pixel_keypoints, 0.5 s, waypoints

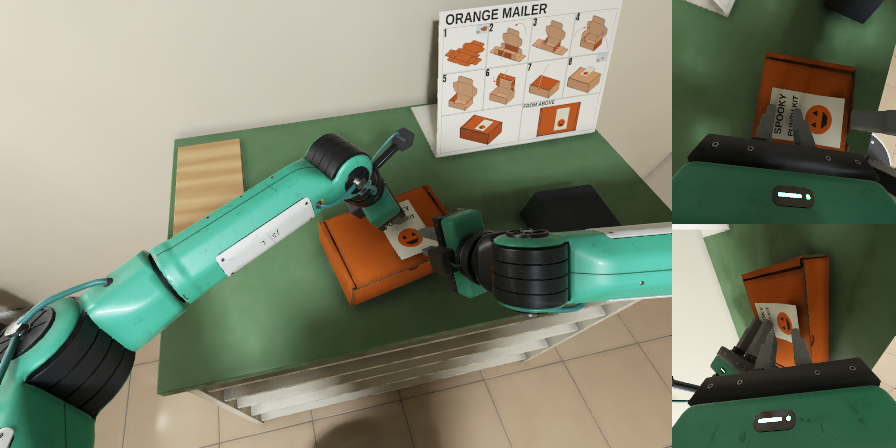R 152 29 576, -26 -10 96, 29 94 17, 22. L 110 -24 648, 51 26 82, 39 78 -49, 25. Base. Camera 612, -1 -56 -83

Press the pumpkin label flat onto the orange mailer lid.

R731504441659458448668525458 L535453472570503474556470479 B500500500
